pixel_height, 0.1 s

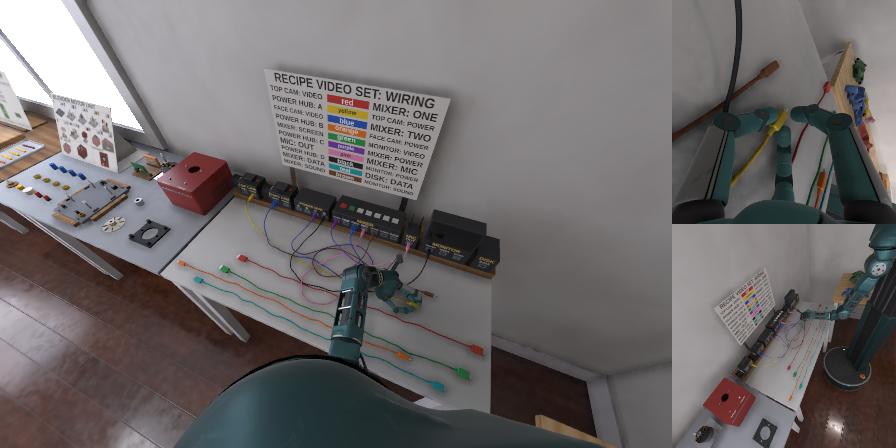R 247 775 326, 80 52 -31, -7 -43 -90, 19, tips 0 -17 152, 16 9 152, -15 9 152. Base. Head -18 50. Camera 794, 0 76 65, 100 0 0

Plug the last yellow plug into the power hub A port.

R412302016500500500492t500504500i496498500m504498500 B500500500
